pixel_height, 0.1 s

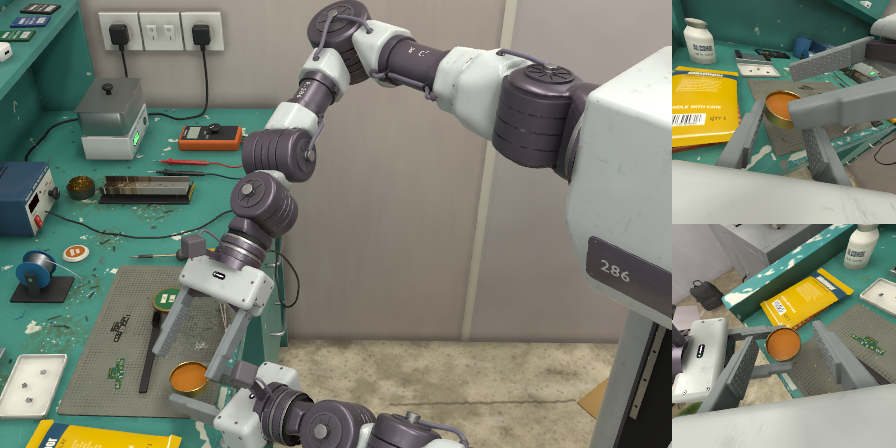R -192 685 635, -41 54 -73, -87 0 49, 72. L -193 723 630, -85 20 48, 50 0 87, 48. Camera 780, 0 60 80, 100 1 0

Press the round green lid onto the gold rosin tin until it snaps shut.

R183328113501507499500 L189384057500500500491
